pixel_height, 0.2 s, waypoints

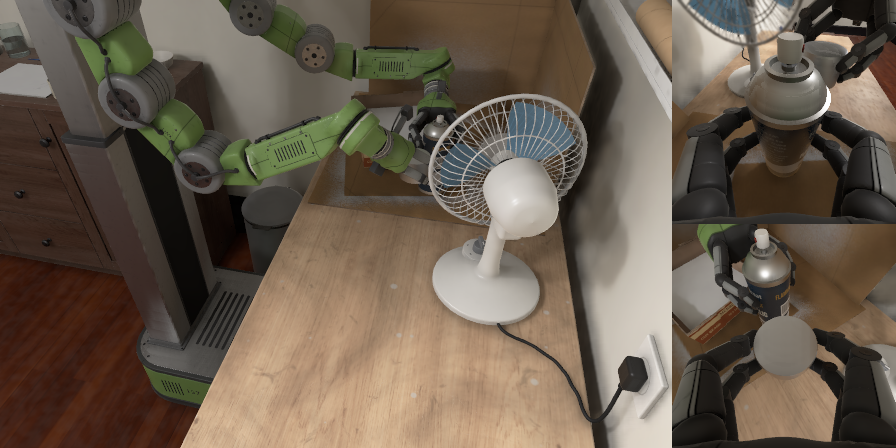R 152 583 869, 53 67 53, 70 0 -71, 52, tips 19 -32 146, 18 36 146, -18 35 146, -18 -32 146. L 220 610 968, -9 44 -89, -100 0 9, 57, tips 18 38 146, 18 -35 146, -18 -36 146, -18 39 146. Camera 746, -1 65 76, 100 2 0

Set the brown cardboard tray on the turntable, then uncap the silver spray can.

R407188111499503500485t500526491i500458484m500459484r500540484 L436150133500497500485t500472492i500542484m500542485r500458486
